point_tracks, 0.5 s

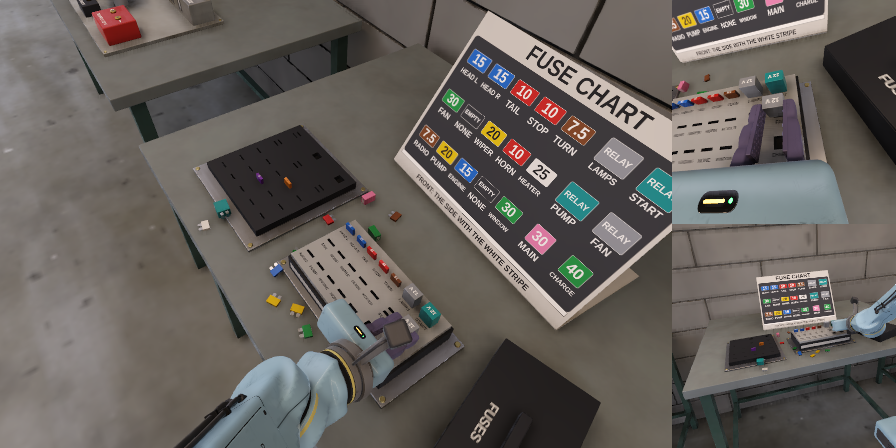R 89 144 550, 76 -21 61, 58 65 -49, 22. Base. Camera 585, 2 -63 -78
0: (332.6, 377.0, 0.477)
1: (394.2, 323.9, 0.560)
2: (415.7, 349.4, 0.540)
base: (0.000, 0.000, 0.000)

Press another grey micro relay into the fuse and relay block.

0: (333.8, 379.3, 0.484)
1: (396.7, 329.3, 0.566)
2: (413.3, 349.2, 0.550)
